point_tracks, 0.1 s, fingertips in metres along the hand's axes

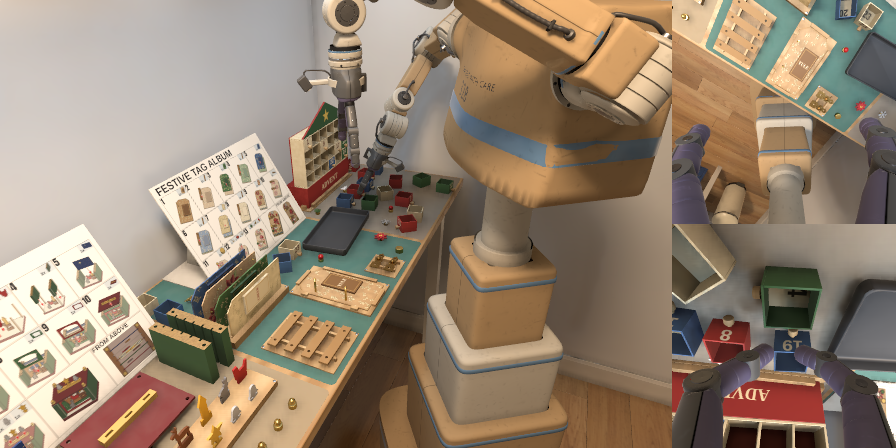R 83 -115 1442, -36 73 58, -32 49 -81, 17, tips 0 -17 146, 0 17 147. L 24 -150 867, 5 87 49, -14 -48 86, 126, tips 0 75 146, 0 -74 147. Base. Camera 679, -5 -87 -49
0: (376.5, 156.5, 1.373)
1: (362.6, 184.7, 1.457)
2: (359.4, 189.6, 1.427)
3 thumb: (0.000, -0.017, 0.146)
4 index: (0.000, 0.017, 0.147)
10: (345.1, 81.3, 0.808)
11: (341.5, 133.4, 0.930)
12: (354.2, 158.9, 0.804)
13 thumb: (0.000, 0.075, 0.146)
14 index: (0.000, -0.074, 0.147)
base: (0.000, 0.000, 0.000)

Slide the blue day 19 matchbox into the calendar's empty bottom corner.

0: (376.5, 158.6, 1.367)
1: (362.5, 187.0, 1.451)
2: (359.4, 192.0, 1.421)
10: (344.6, 81.7, 0.807)
11: (341.1, 133.7, 0.930)
12: (353.7, 159.3, 0.803)
